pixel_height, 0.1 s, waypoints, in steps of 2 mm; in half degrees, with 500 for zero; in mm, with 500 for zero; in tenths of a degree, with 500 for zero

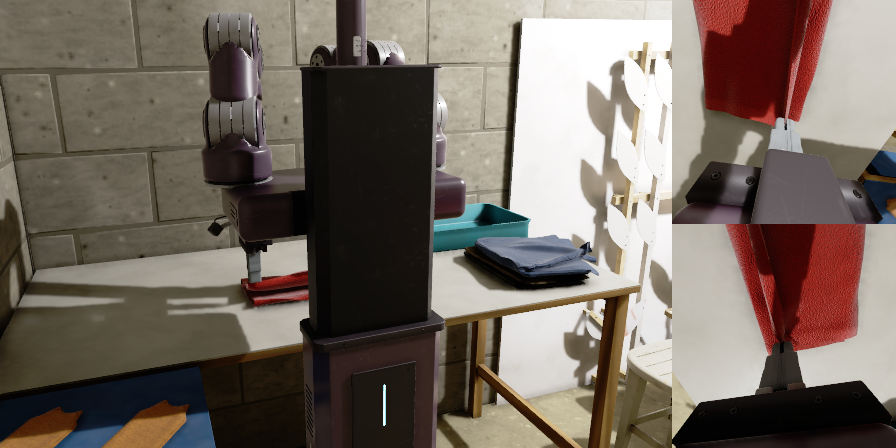R 38 474 1348, 0 100 1, -33 -1 94, 3. L -202 473 1253, 0 100 -1, 34 -1 -94, 2. Base. Camera 1342, 0 27 96, 100 2 0

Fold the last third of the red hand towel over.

R354270424500500499497 L255285424500500501498 B500500500
